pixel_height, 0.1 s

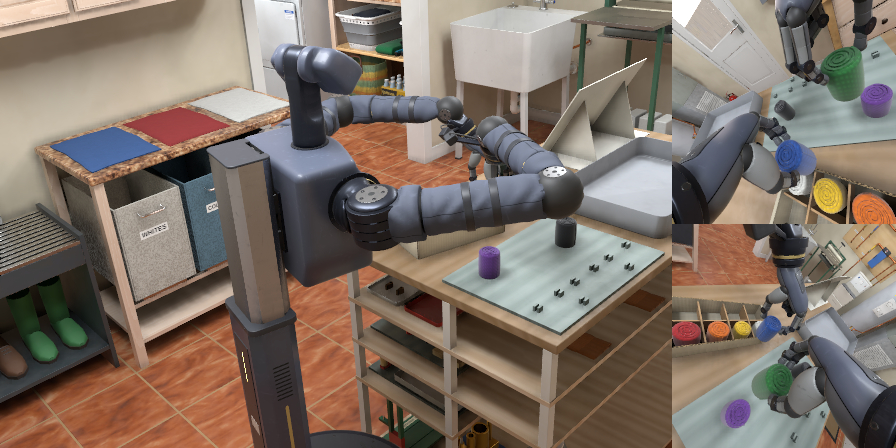R 322 763 1597, 0 100 0, 39 0 92, 46, tips 15 15 124, 24 76 125, 6 76 125, -10 42 57, -22 41 52. L 332 808 1749, 1 100 0, -92 1 40, 46, tips 15 -15 124, 24 -76 125, 7 -76 125, -10 -41 57, -22 -41 51. Base. Camera 973, -4 45 89, 100 9 0

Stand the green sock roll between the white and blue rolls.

R475183226500498500485t501514498i499492499m500492498r499501499l500501499 L470180162500498501486t501485498i498508499m500507499r500500500l500500500 B500500500
